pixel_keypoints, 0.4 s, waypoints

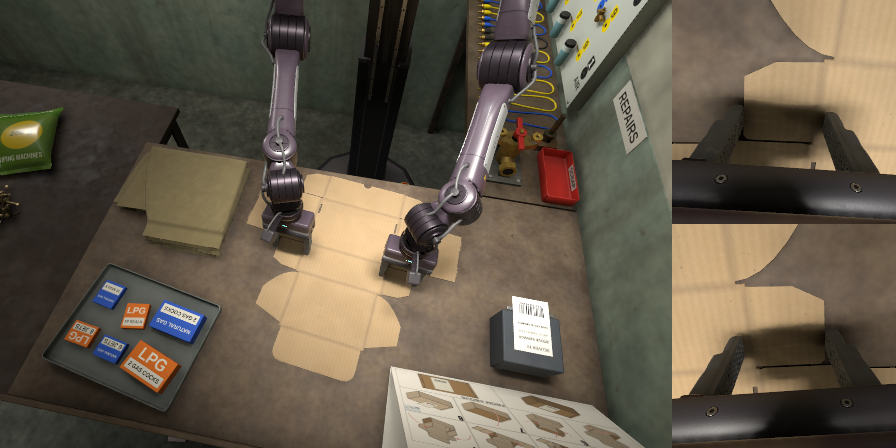R -109 53 929, -3 63 78, -96 -23 16, 71. L 149 123 899, -12 59 80, -95 -29 7, 70. Base. Camera 857, 3 -48 -87

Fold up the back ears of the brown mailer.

R458485493473538499442523491 L567530498542567500575580494 B500500500
